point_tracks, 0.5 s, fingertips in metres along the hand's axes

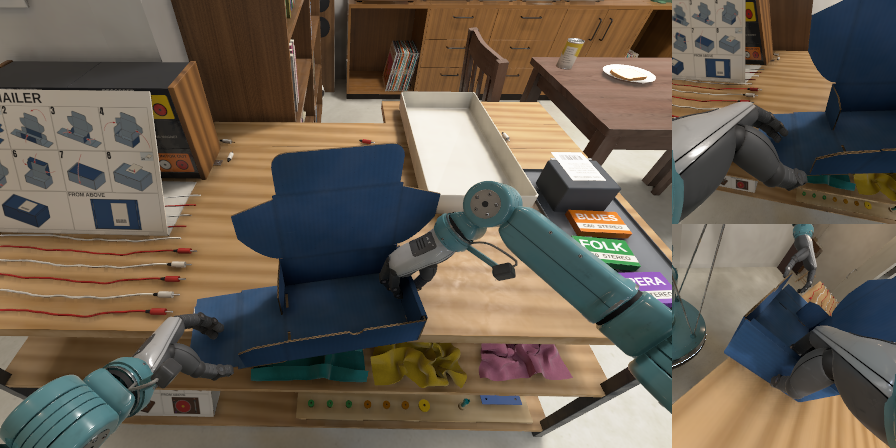R 125 122 611, 0 69 72, -100 4 -5, 3, tips 15 37 124, 22 55 125, 5 57 124. L -183 196 522, 58 39 72, 46 57 -68, 60, tips 15 -9 125, 21 -85 125, 4 -85 125. Base. Head 0 46. Camera 554, 0 -70 -72
0: (414.8, 247.7, 0.524)
1: (409.4, 289.1, 0.611)
2: (396.9, 289.7, 0.610)
3 thumb: (0.015, 0.037, 0.124)
4 index: (0.022, 0.055, 0.125)
5 middle: (0.005, 0.057, 0.124)
10: (143.0, 336.7, 0.436)
11: (224.4, 370.1, 0.495)
12: (213.2, 327.7, 0.550)
13 thumb: (0.015, -0.009, 0.125)
14 index: (0.021, -0.085, 0.125)
15 middle: (0.004, -0.085, 0.125)
base: (0.000, 0.000, 0.000)
head: (0.000, 0.800)

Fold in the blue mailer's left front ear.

0: (413.9, 251.2, 0.530)
1: (408.3, 292.0, 0.617)
2: (397.6, 292.7, 0.616)
3 thumb: (0.019, 0.065, 0.110)
4 index: (0.019, 0.034, 0.115)
5 middle: (0.005, 0.048, 0.120)
10: (178.2, 313.7, 0.462)
11: (251.4, 348.2, 0.521)
12: (238.2, 309.8, 0.575)
15 middle: (0.004, -0.084, 0.126)
head: (0.001, 0.801)
